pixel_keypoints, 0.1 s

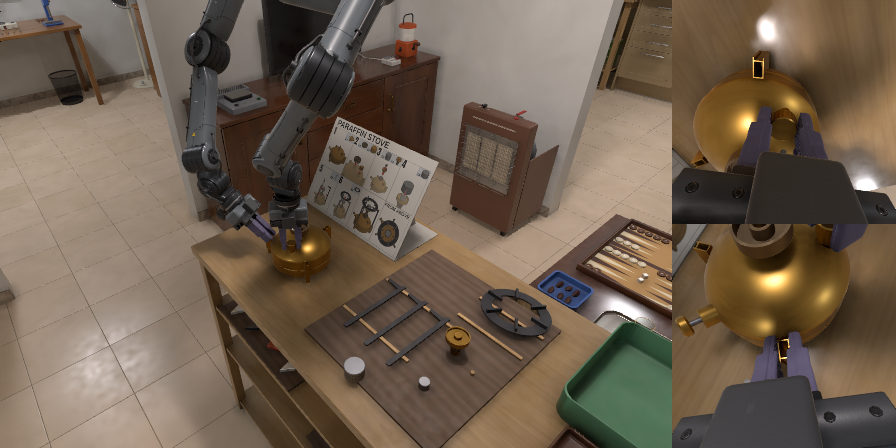R -193 32 1303, 69 69 23, -31 57 -76, 12. L -118 51 1206, 2 81 58, -99 9 -8, 27. Base. Camera 854, -2 -81 -59

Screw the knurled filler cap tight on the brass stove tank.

R401472500433512497431518503 L451471500444528500467526500 B500500500
